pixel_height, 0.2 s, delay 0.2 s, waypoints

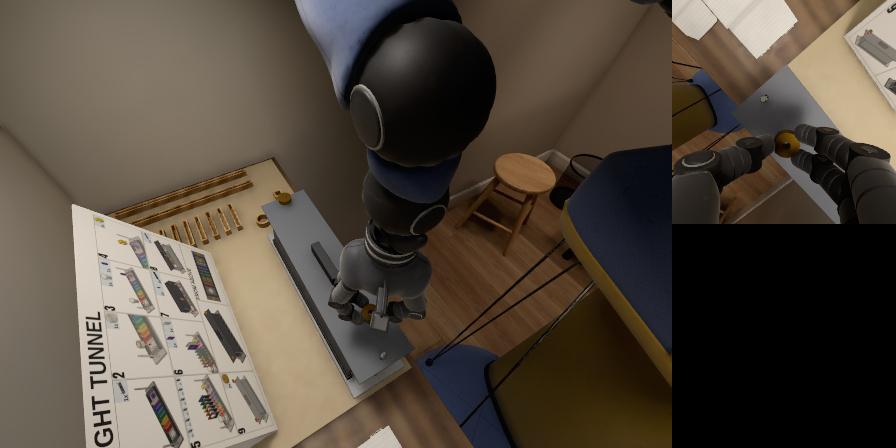R 61 467 199, -1 100 0, -97 -1 25, 18, tips 0 -21 176, 15 20 178, -15 19 178. Base. Camera 663, 1 78 62, 100 -1 0

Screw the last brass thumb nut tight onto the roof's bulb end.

R384336183500461500485t500518493i500485495m500485495 B500500500
